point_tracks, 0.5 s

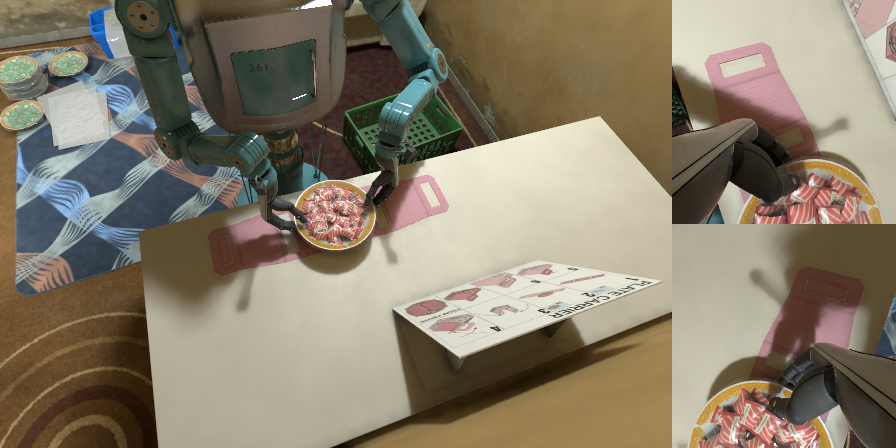R -93 -5 891, 82 43 39, -57 53 63, 13, tips 16 35 123, 21 63 126, 4 64 125. L 91 -55 931, -57 81 12, -50 -23 -84, 11, tips 16 -33 124, 21 -58 126, 4 -59 126. Base. Camera 852, 5 -46 -89
0: (255.5, 199.5, 0.845)
1: (301.7, 217.6, 0.881)
2: (295.0, 224.5, 0.902)
3: (0.016, 0.035, 0.123)
4: (0.021, 0.063, 0.126)
5: (0.004, 0.064, 0.125)
10: (396.4, 164.5, 0.917)
11: (367.0, 200.5, 0.918)
12: (371.8, 203.8, 0.944)
13: (0.016, -0.033, 0.124)
14: (0.021, -0.058, 0.126)
15: (0.004, -0.059, 0.126)
base: (0.000, 0.000, 0.000)

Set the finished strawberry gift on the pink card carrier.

0: (254.8, 197.8, 0.851)
1: (299.3, 217.2, 0.892)
2: (295.3, 221.4, 0.904)
3: (0.016, 0.047, 0.120)
4: (0.020, 0.053, 0.122)
5: (0.004, 0.058, 0.123)
10: (395.3, 163.4, 0.923)
11: (367.0, 199.9, 0.929)
12: (370.1, 202.0, 0.946)
13: (0.015, -0.046, 0.120)
14: (0.020, -0.047, 0.122)
15: (0.005, -0.052, 0.123)
